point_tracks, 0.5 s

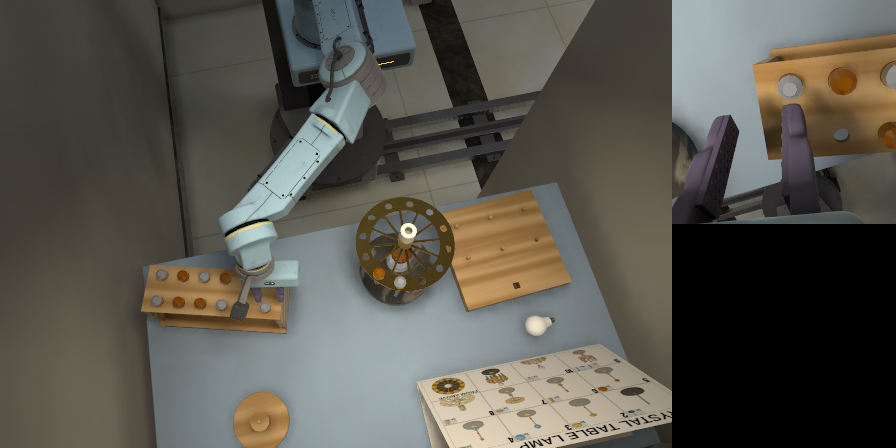R -144 139 1000, 1 67 74, -100 2 0, 31. Base. Camera 1947, -2 -35 -94
0: (252.3, 255.8, 0.911)
1: (273.6, 294.4, 1.000)
2: (247.1, 294.9, 1.000)
base: (0.000, 0.000, 0.000)

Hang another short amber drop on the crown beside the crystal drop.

0: (222.6, 260.6, 0.937)
1: (243.8, 300.5, 1.023)
2: (218.2, 298.6, 1.025)
